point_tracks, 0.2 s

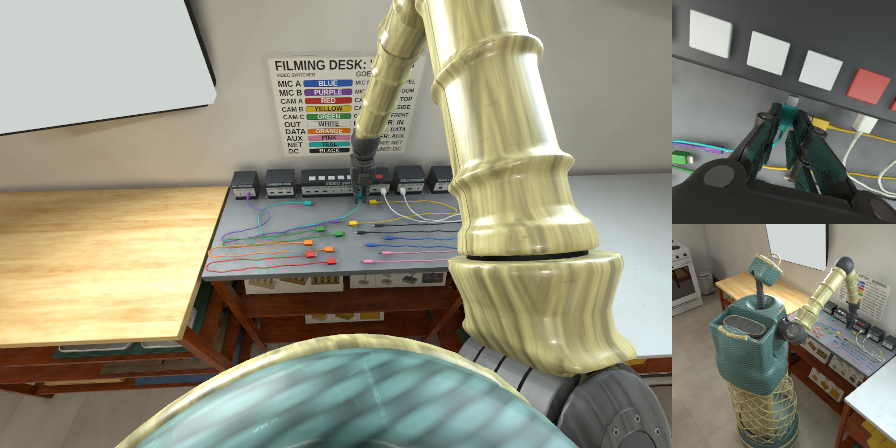R 89 -104 960, 0 65 76, 100 -3 3, 17. Base. Head -24 49. Camera 702, 0 -66 -75
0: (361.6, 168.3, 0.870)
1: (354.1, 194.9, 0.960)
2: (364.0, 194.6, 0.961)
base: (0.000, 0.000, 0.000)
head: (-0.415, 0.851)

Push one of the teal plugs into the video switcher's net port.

0: (361.2, 167.5, 0.872)
1: (356.0, 194.1, 0.962)
2: (361.4, 193.9, 0.963)
